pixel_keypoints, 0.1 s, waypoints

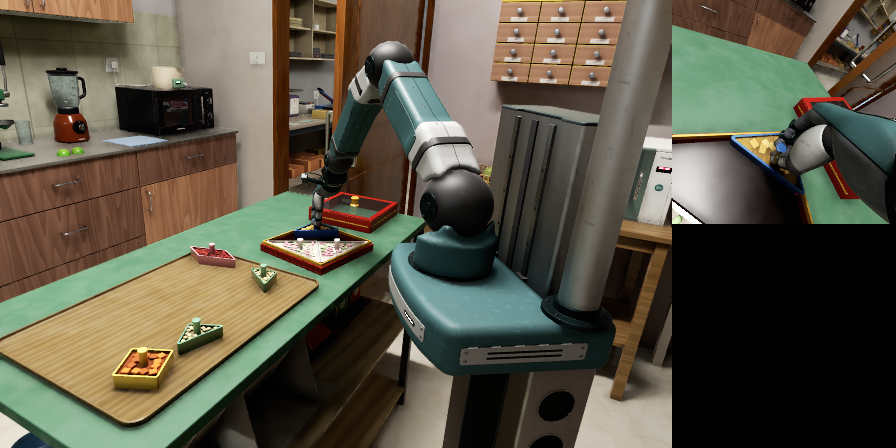R -59 -6 1380, -16 96 24, -17 -27 95, 5, tips 16 38 124, 21 61 126, 4 55 124. Base. Camera 519, 4 -94 -34

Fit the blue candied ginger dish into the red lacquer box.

R486438502480497504479495498t501507498i500491497m500500500 B500500500
